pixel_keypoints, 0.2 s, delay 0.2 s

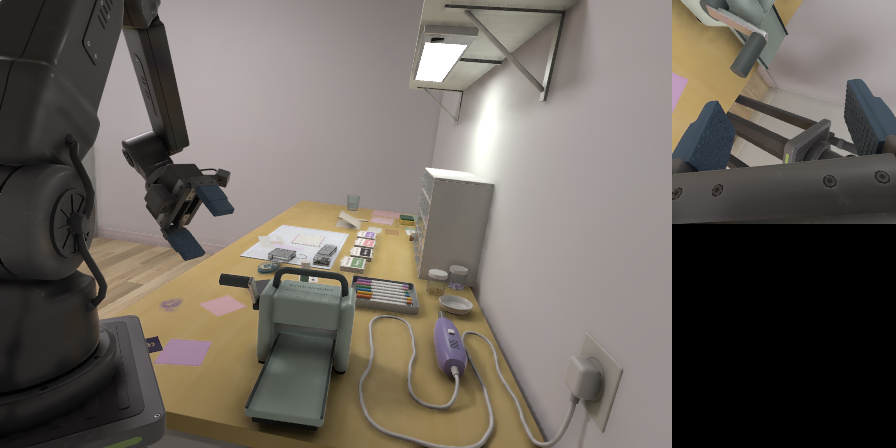R -206 10 597, 65 72 -23, 59 -67 -45, 94. Camera 386, 10 -97 -23

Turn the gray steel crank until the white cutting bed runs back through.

done
